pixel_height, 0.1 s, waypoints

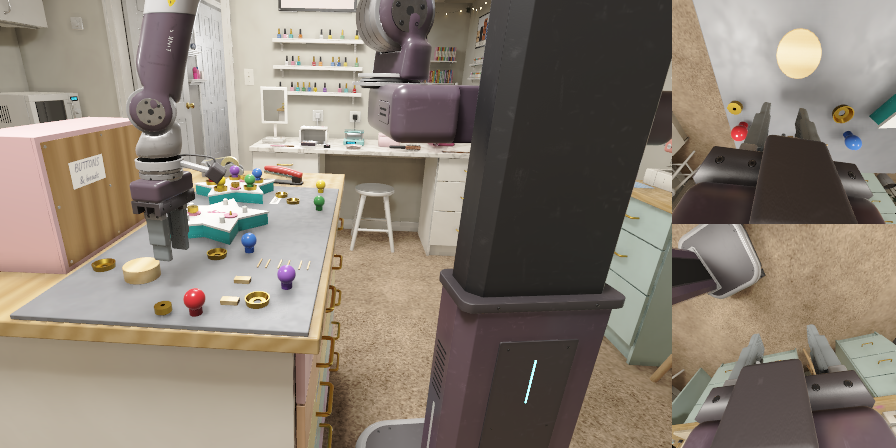R 511 170 1047, 0 100 0, 13 0 99, 63. L -270 270 601, 0 100 1, 22 -1 98, 37. Base. Camera 348, 1 35 94, 100 -2 0

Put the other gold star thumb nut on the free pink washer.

R523152178500500501500 L162272070500422500500 B500500500
